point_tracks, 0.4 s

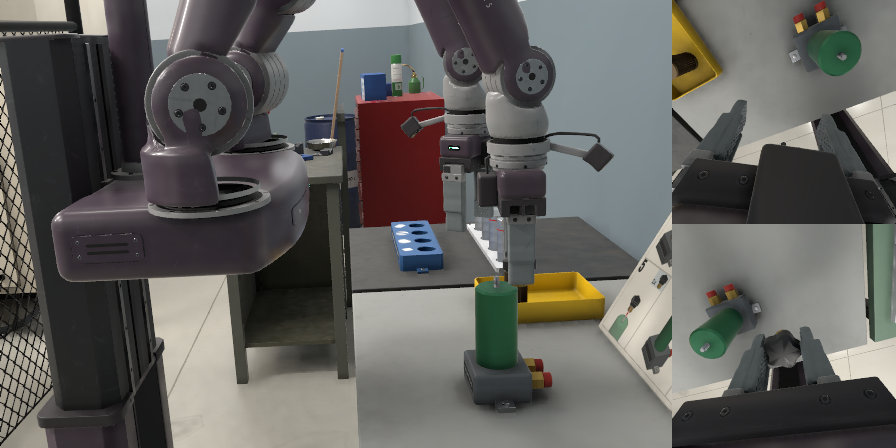R 216 52 859, 6 97 24, -13 24 -96, 37. L 198 -12 1070, 6 97 24, -58 23 -78, 82. Base. Camera 496, -6 -97 -24
0: (517.4, 166.4, 0.831)
1: (515.2, 259.7, 0.886)
2: (520.6, 274.2, 0.832)
10: (468.4, 133.3, 1.041)
11: (453.5, 222.6, 1.030)
12: (484.1, 207.4, 1.110)
base: (0.000, 0.000, 0.000)

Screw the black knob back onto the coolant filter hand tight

0: (501.5, 164.3, 0.916)
1: (495.3, 250.5, 0.968)
2: (508.5, 260.5, 0.923)
10: (445.4, 122.6, 1.127)
11: (431.1, 204.9, 1.117)
12: (461.0, 191.8, 1.196)
